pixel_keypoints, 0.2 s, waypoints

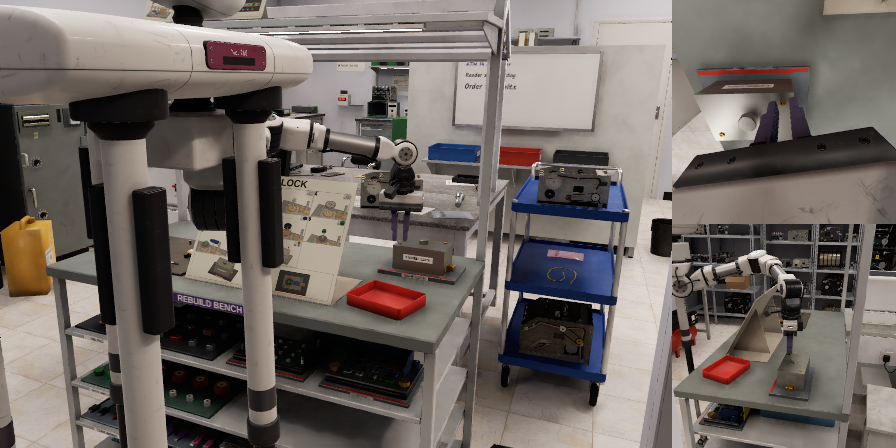R 171 32 1520, -1 97 25, -97 -7 23, 16. Base. Camera 514, 1 -97 -25

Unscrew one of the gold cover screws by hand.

R565433494572500493556499494 B500500500
